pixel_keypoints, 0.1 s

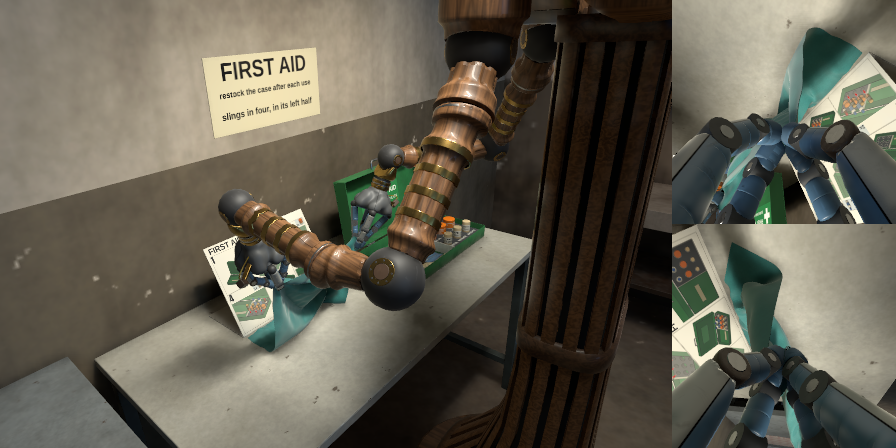R 76 54 1472, -33 92 20, -1 21 -98, 2, tips 0 -9 180, 7 3 182, -2 12 184, -11 -2 184. L -163 152 1217, 20 67 72, -82 51 -25, 0, tips 0 9 179, 13 -2 179, 2 -10 178, -12 3 177. Base. Camera 1678, -5 -92 -40

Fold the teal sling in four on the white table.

R538480497526531494526533500t500527482i458497471m502455468r545502469 L429552497440597495446591496t500477484i467502476m498531477r530496479 B500500500
